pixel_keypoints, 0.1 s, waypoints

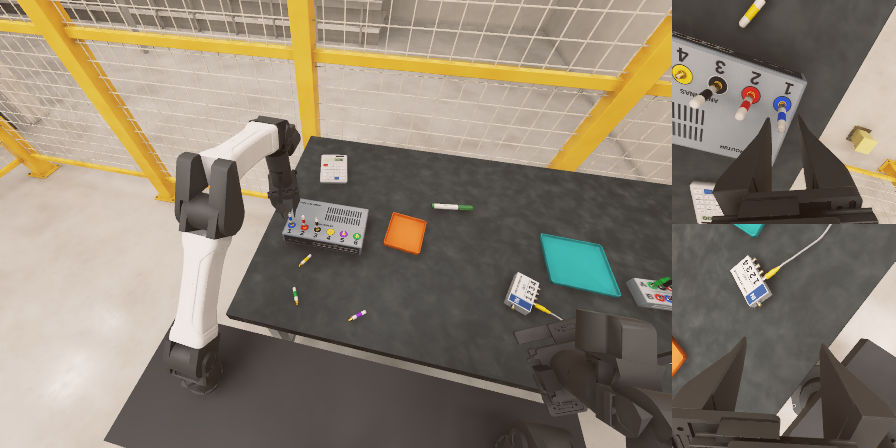R 423 219 481, 32 17 93, 28 92 -27, 75. L -136 -28 781, 0 61 79, -98 16 -12, 27. Camera 699, 0 -61 -79

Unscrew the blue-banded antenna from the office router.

R780716500 L445440505446480519457491489
